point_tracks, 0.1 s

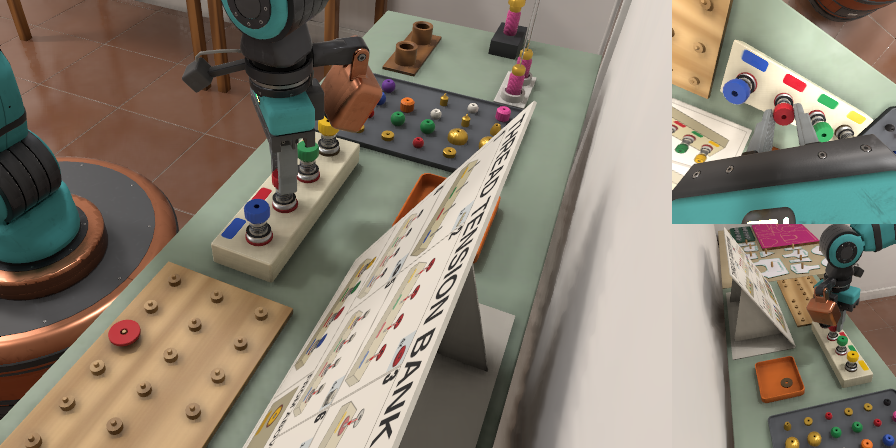R -62 -59 731, -2 73 68, -30 -65 70, 28. Camera 536, 2 -73 -68
0: (279.0, 82.9, 0.649)
1: (287.8, 185.1, 0.714)
2: (278.2, 161.1, 0.747)

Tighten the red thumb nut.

0: (278.9, 83.0, 0.650)
1: (276.4, 183.5, 0.716)
2: (288.6, 162.8, 0.746)
